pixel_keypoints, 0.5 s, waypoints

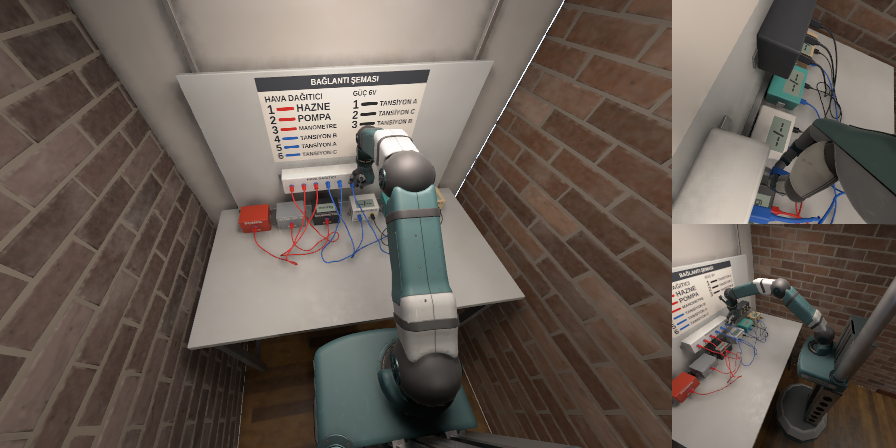R 73 -167 931, -59 32 75, 76 53 38, 3, tips 16 32 124, 16 56 126, 7 45 63. Base. Head -7 50. Camera 811, 0 -64 -77

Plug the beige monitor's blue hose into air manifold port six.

R537418496515437499517440494t503513496i502487495m500500500 B500500500
